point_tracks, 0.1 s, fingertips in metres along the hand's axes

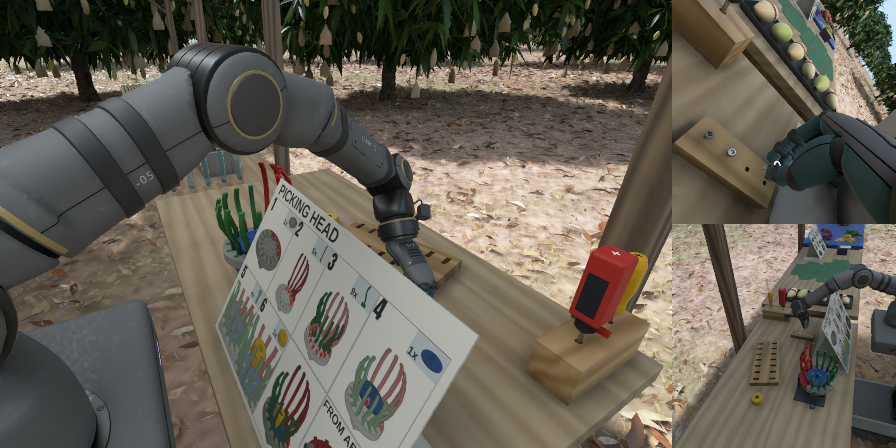R 120 138 581, -7 90 43, 37 43 -82, 4, tips 13 30 105, 21 45 106, 6 49 105. Base. Camera 479, 0 -89 -46
0: (423.9, 243.5, 0.529)
1: (406.3, 304.6, 0.591)
2: (414.6, 314.1, 0.571)
3 thumb: (0.013, 0.030, 0.105)
4 index: (0.021, 0.045, 0.106)
5 middle: (0.006, 0.049, 0.105)
base: (0.000, 0.000, 0.000)

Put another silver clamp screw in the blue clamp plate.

0: (414.1, 196.5, 0.517)
1: (397.8, 265.2, 0.576)
2: (405.8, 271.6, 0.560)
3 thumb: (0.013, 0.032, 0.104)
4 index: (0.020, 0.044, 0.106)
5 middle: (0.006, 0.048, 0.105)
